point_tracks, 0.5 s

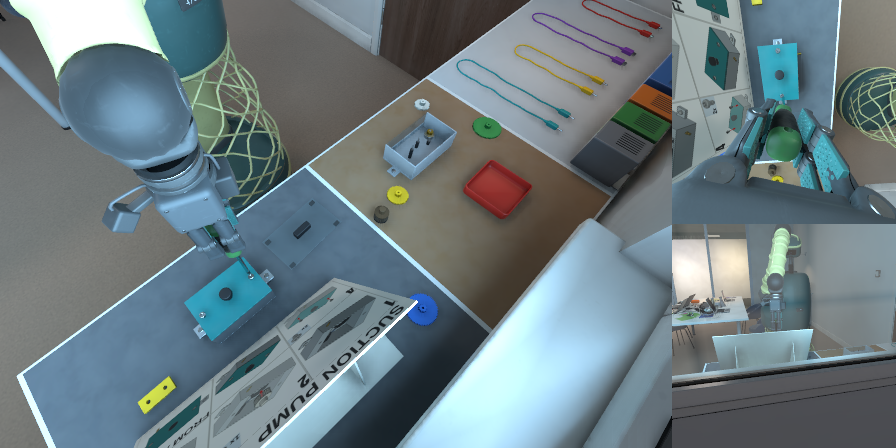R -161 13 467, 0 46 89, -37 -82 43, 31. Camera 645, -1 -46 -89
0: (185.7, 183.4, 0.361)
1: (223.9, 247.7, 0.456)
2: (215.9, 217.4, 0.478)

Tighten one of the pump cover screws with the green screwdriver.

0: (182.9, 182.8, 0.358)
1: (232.7, 233.8, 0.463)
2: (203.8, 230.5, 0.466)
